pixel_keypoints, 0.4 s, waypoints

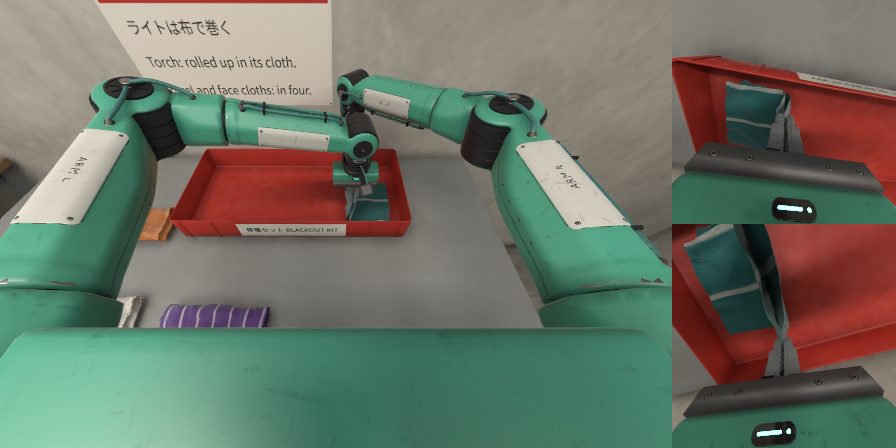R 47 -238 759, 0 58 81, -99 -11 8, 3. L 48 -76 646, 0 51 86, -100 0 0, 3. Base. Head 0 55. Camera 626, 0 -57 -82

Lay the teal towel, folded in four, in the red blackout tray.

R542369562540414557532415552 L546439584533477571543476572 B500500500
